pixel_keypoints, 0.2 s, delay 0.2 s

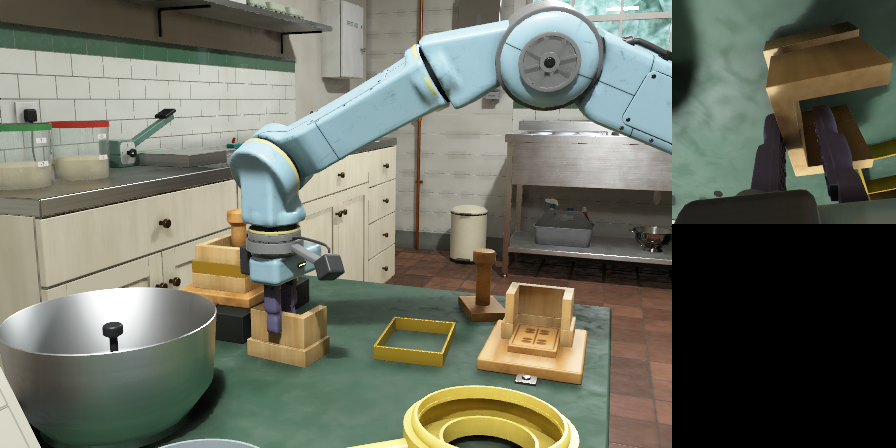R -73 121 816, 1 98 18, 50 -16 85, 20. Camera 320, 0 -98 -18

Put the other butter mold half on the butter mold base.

R438502500436646511444639489
